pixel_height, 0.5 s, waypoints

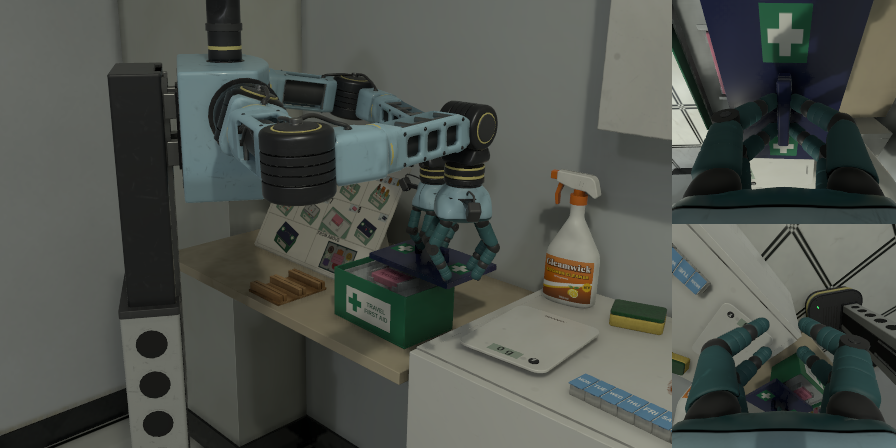R 190 417 1077, 0 100 0, -100 0 -3, 29, tips 19 -23 131, 19 23 131, -19 23 131, -19 -23 131. L 195 506 1429, 0 100 0, 77 0 64, 7, tips 19 11 130, 19 -12 131, -19 -12 130, -19 11 130. Base. Camera 669, 0 31 95, 100 0 0

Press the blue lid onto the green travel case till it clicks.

R458266252500500500501i500500500m500500500r500500500 L395248159499499501493t500473482i500542467m500540468r500459468 B500500500
